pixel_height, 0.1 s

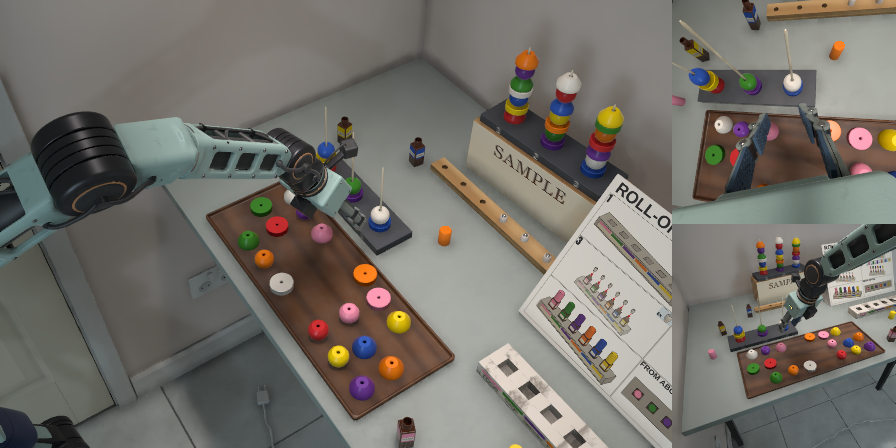R 10 997 914, 31 87 38, 77 0 -63, 52. Camera 1091, 0 75 66, 100 1 0

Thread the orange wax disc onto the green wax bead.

R353232084500498500500
